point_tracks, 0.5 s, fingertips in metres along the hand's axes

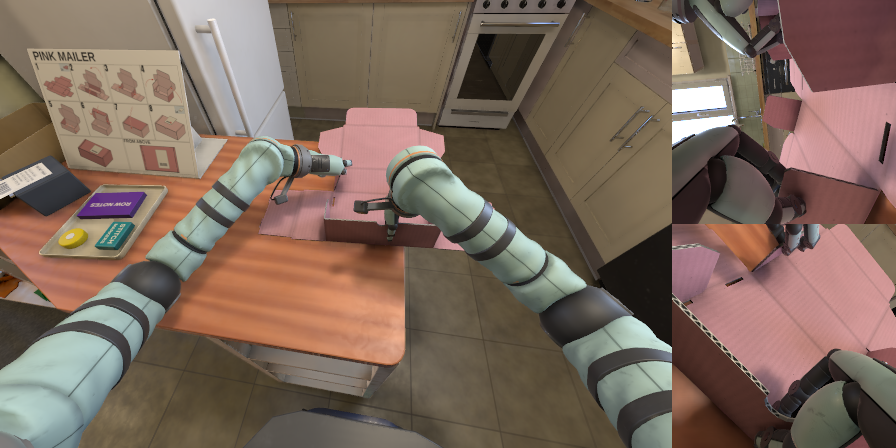R 113 14 533, 1 77 64, 12 -63 77, 0, tips 13 21 103, 16 29 100, 4 31 100. L 11 -131 608, 31 -15 94, -95 -2 31, 0, tips 11 -30 104, 17 -40 104, 2 -43 106. Base. Head 9 38. Camera 1263, -3 -62 -78
0: (397.2, 179.4, 0.457)
1: (388.9, 232.6, 0.525)
2: (388.5, 226.4, 0.541)
3 thumb: (0.013, 0.021, 0.103)
4 index: (0.016, 0.029, 0.100)
5 middle: (0.004, 0.031, 0.100)
10: (321.9, 165.4, 0.495)
11: (335.7, 168.8, 0.611)
12: (343.6, 168.4, 0.605)
13 thumb: (0.011, -0.030, 0.104)
14 index: (0.017, -0.040, 0.104)
15 middle: (0.002, -0.043, 0.106)
base: (0.000, 0.000, 0.000)
head: (0.149, 0.663)

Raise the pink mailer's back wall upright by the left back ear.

0: (396.6, 182.8, 0.464)
1: (388.6, 234.8, 0.532)
2: (388.3, 228.7, 0.548)
3 thumb: (0.017, 0.053, 0.090)
4 index: (0.014, 0.018, 0.092)
5 middle: (0.005, 0.027, 0.098)
10: (318.3, 179.2, 0.486)
11: (333.3, 184.1, 0.603)
12: (341.3, 183.8, 0.596)
13 thumb: (0.017, -0.046, 0.099)
14 index: (0.017, -0.032, 0.100)
15 middle: (0.004, -0.035, 0.102)
